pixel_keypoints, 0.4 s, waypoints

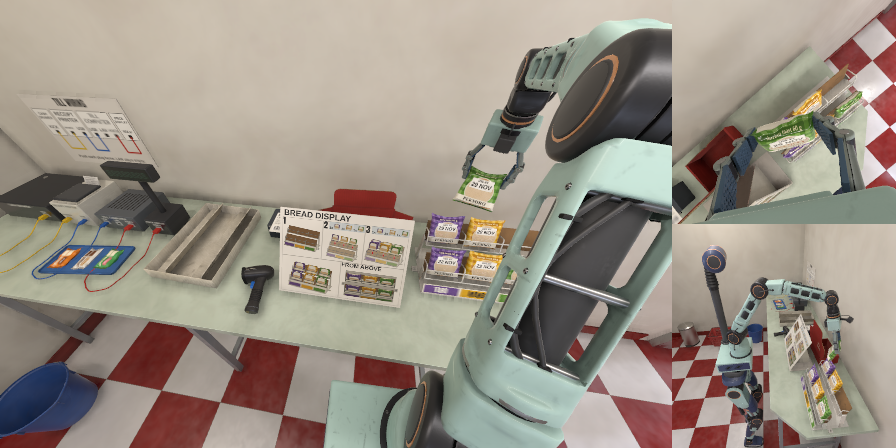R 431 -135 647, 17 54 83, 82 38 -42, 89. Base. Camera 727, 0 -72 -70

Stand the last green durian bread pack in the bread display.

R711403528663442516702452550 B500500500
